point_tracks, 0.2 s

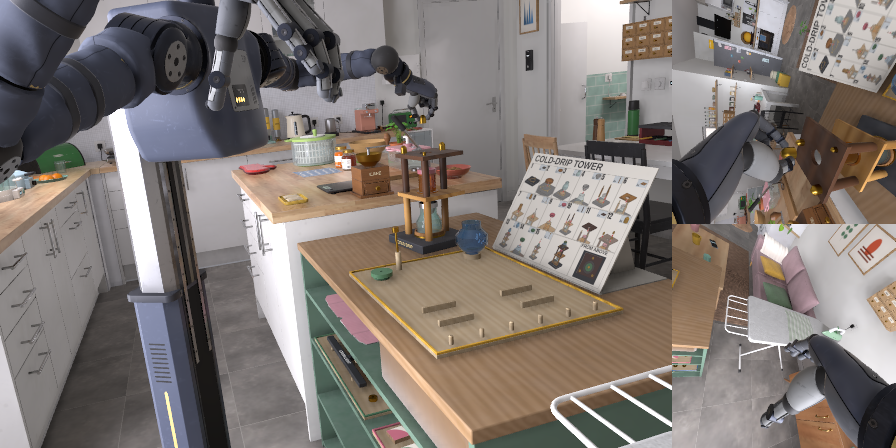R -60 -124 509, 9 97 24, 96 -3 -26, 96, tips 15 -12 123, 21 106 124, 4 106 125, -13 107 122, -28 104 102. L 249 -308 1554, 8 65 76, -99 16 -3, 5, tips 15 -34 123, 15 -63 125, 6 -45 63, -10 -42 56, -22 -42 51. Base. Camera 496, -9 -97 -24
0: (254.4, -46.5, 0.480)
1: (215.2, 97.2, 0.525)
2: (330.0, 85.9, 0.494)
3: (0.015, -0.012, 0.123)
4: (0.021, 0.106, 0.124)
5: (0.004, 0.106, 0.125)
6: (-0.013, 0.107, 0.122)
7: (-0.028, 0.104, 0.102)
10: (423.4, 80.6, 1.463)
11: (417.2, 116.6, 1.553)
12: (425.9, 115.3, 1.554)
13: (0.015, -0.034, 0.123)
14: (0.015, -0.063, 0.125)
15: (0.006, -0.045, 0.063)
16: (-0.010, -0.042, 0.056)
17: (-0.022, -0.042, 0.051)
base: (0.000, 0.000, 0.000)

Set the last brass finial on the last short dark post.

0: (254.5, -46.5, 0.480)
1: (215.3, 97.2, 0.525)
2: (330.1, 85.9, 0.494)
10: (424.2, 95.7, 1.473)
11: (418.9, 130.6, 1.563)
12: (425.7, 129.5, 1.564)
13: (0.016, -0.044, 0.120)
14: (0.016, -0.053, 0.122)
16: (-0.011, -0.042, 0.056)
